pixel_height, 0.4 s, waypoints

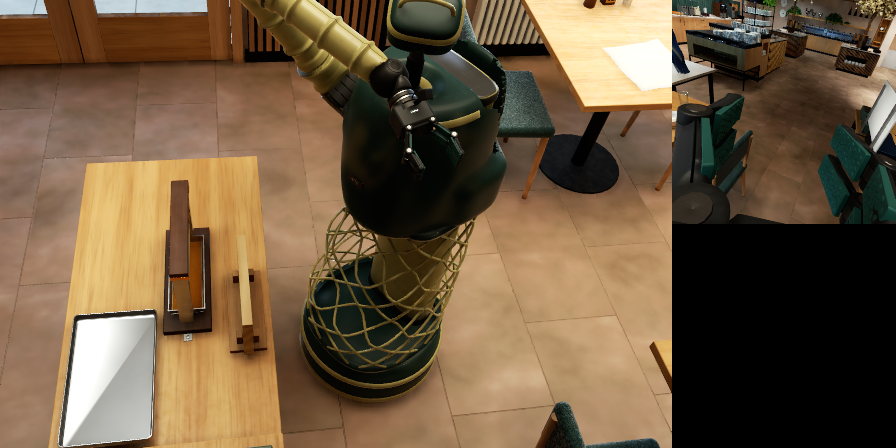R 283 965 987, 43 24 -87, -90 11 -41, 80. Base. Camera 1622, 6 77 64, 100 -7 0

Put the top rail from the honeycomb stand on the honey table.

R366142655521503508500 B500500500
